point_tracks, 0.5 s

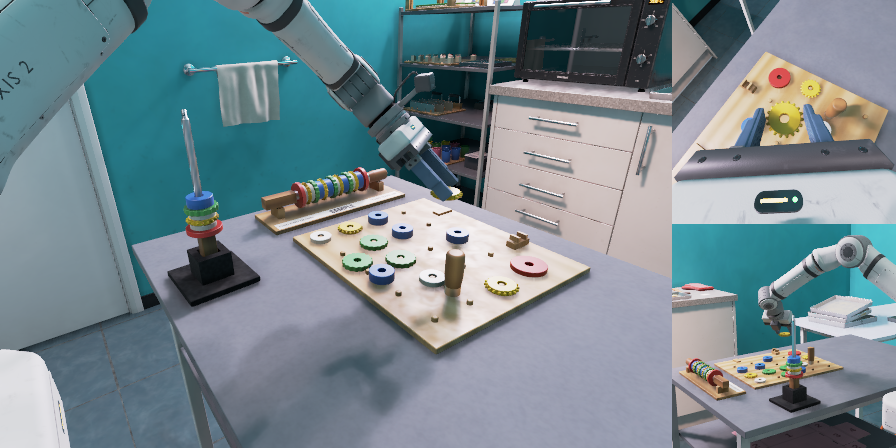R 179 -62 703, 68 73 5, -37 41 -84, 50. Base. Camera 389, -4 -91 -42
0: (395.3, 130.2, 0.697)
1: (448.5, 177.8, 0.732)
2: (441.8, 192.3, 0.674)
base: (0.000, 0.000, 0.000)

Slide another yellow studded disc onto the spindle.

0: (331.6, 81.9, 0.663)
1: (389.8, 135.9, 0.691)
2: (377.7, 145.3, 0.641)
